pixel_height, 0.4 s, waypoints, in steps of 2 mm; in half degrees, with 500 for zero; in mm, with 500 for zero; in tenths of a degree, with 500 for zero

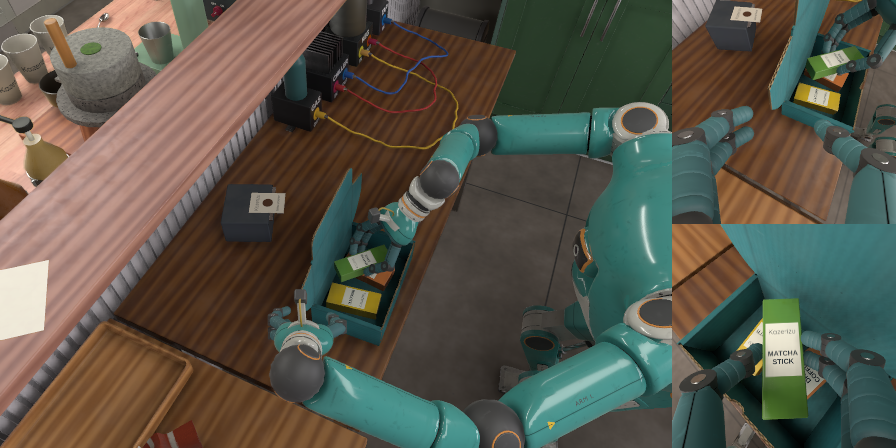R 57 898 596, -57 79 -23, -38 0 93, 35, tips 0 -28 145, 12 25 146, -12 25 147. L -49 826 424, 1 71 70, 100 -1 -1, 62, tips 0 40 146, 12 -39 147, -12 -39 146. Base. Camera 1808, 0 79 61, 100 0 0

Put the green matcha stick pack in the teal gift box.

R362272429500498500485t500507499i500495499m500494499 L307317491500500500484t500491500i500508500m500508500
